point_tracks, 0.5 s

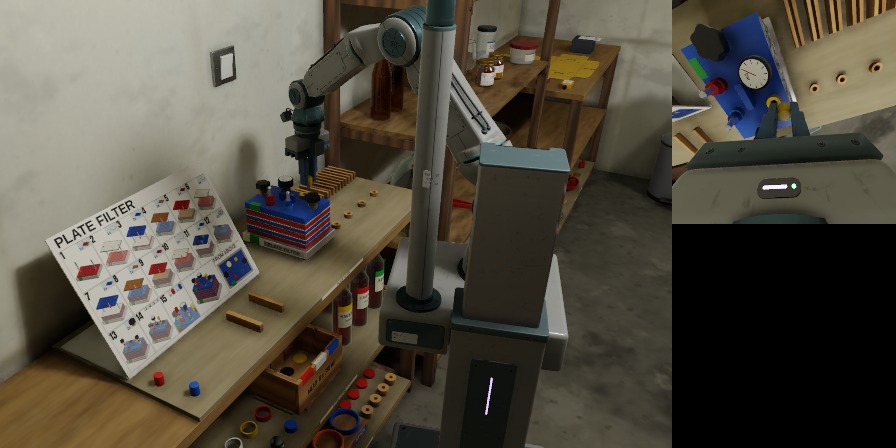R -71 -116 1582, -1 88 48, 70 -34 63, 18. Base. Camera 833, 0 -88 -48
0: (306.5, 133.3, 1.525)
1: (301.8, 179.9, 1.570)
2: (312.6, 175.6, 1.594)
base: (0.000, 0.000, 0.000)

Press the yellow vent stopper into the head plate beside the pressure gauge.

0: (301.9, 135.7, 1.514)
1: (299.7, 181.6, 1.565)
2: (305.6, 179.3, 1.578)
